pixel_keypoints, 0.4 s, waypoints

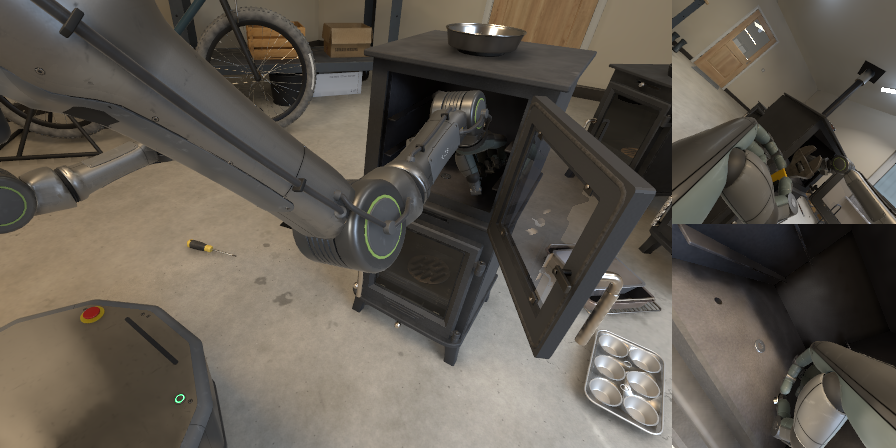R 318 -77 807, 37 80 46, 40 -59 70, 2, tips 20 41 128, 24 67 130, 8 54 83, -12 50 74, -26 48 67. L -159 -193 800, 81 37 -46, -58 60 -55, 4, tips 20 -38 129, 22 -67 131, 8 -53 74, -12 -52 66, -26 -50 60. Camera 921, 3 -81 -59

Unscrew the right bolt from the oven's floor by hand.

R631375500642451503642446498t496512496i503489495m500500499r500501499l500500500 L391348500424371502430365498t503476487i506524482m500501501r500500501l501501501
